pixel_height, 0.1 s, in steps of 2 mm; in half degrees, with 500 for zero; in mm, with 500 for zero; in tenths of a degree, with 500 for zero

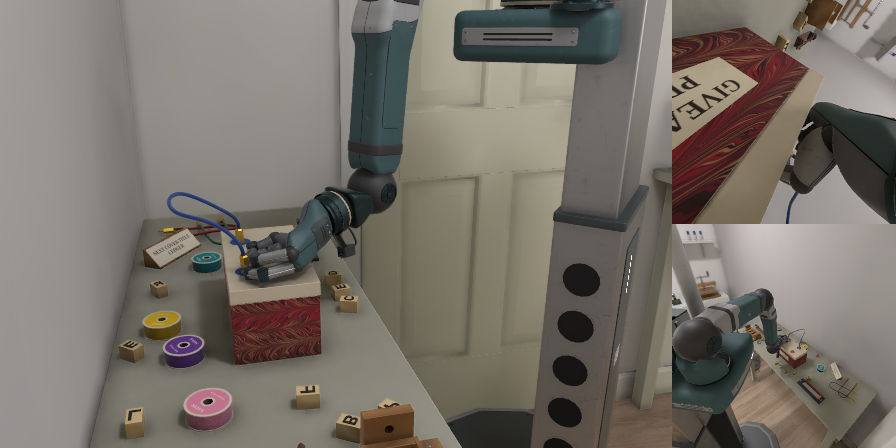R -137 321 768, -97 24 -6, 8 4 -100, 3, tips 13 35 105, 18 60 108, 6 45 63. Base. Camera 1241, -1 32 95, 100 2 0

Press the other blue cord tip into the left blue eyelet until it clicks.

R237260464500500500499t500500500i500500500m500500500 B500500500
